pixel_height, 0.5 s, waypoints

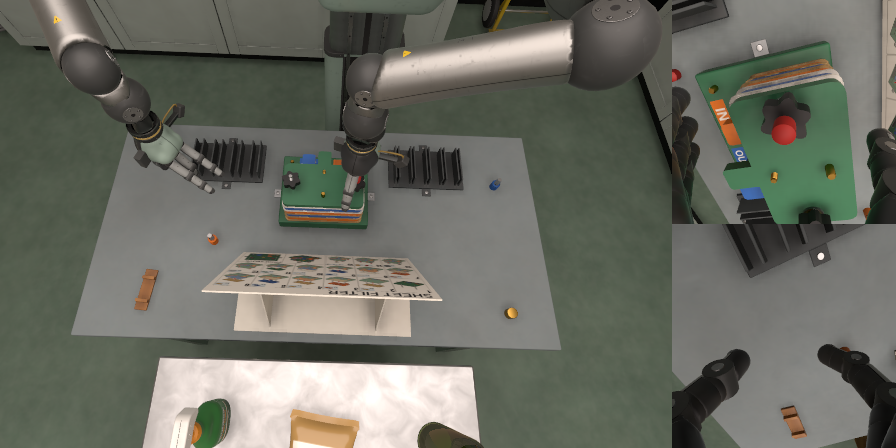R -349 752 429, 0 100 -1, 94 0 -35, 51, tips 0 -35 145, 23 102 129, 0 33 147, -23 102 130. L 65 732 405, 1 100 6, -34 6 -94, 126, tips 0 74 146, 23 -75 146, 0 -73 147, -23 -74 147. Base. Camera 906, 2 93 37, 100 -3 0

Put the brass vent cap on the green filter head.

R176169154500500500499i500500500m500500500r500502499 L367175208499481500478t500487500i500516500m500514500r500516500 B500500500
